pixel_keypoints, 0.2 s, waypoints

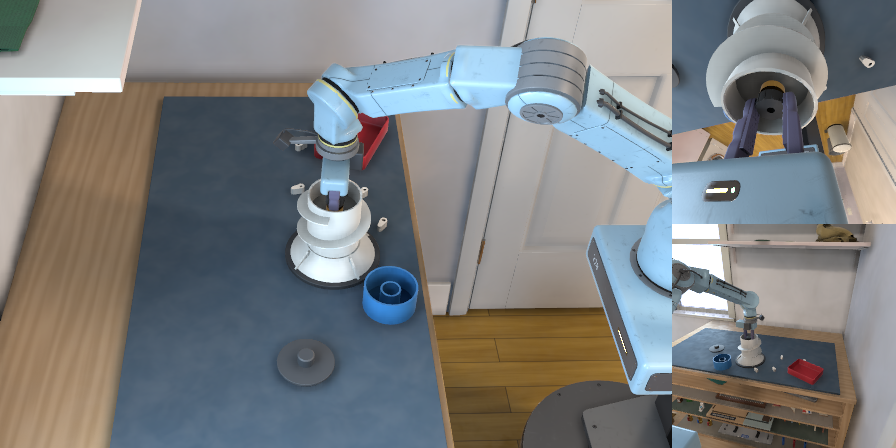R -1 -57 1519, -4 73 69, 5 -69 73, 27. Base. Camera 1158, 4 -72 -69

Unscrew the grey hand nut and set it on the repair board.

R497365499497454506492444492 B500500500
